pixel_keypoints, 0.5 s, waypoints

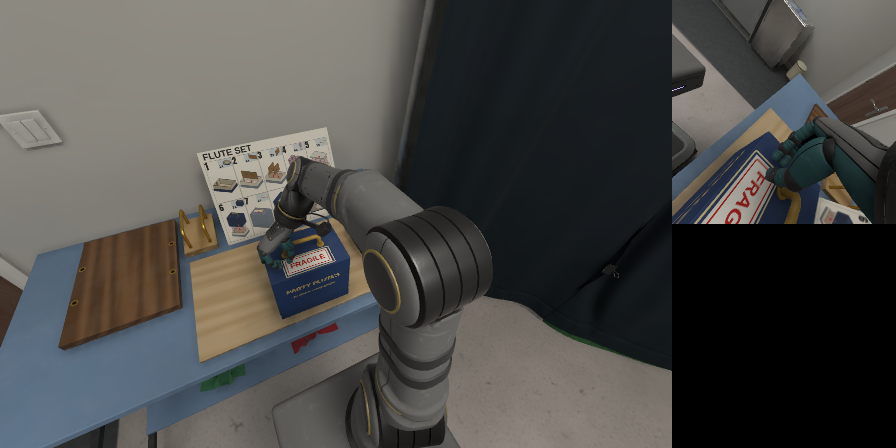R -121 87 610, 11 66 74, -90 38 -20, 11, tips 13 23 104, 17 46 105, 4 46 104. Base. Camera 1512, 0 -71 -71

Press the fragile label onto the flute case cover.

R466487529477541520461549512t500502500i500508500m499506501 B500500500
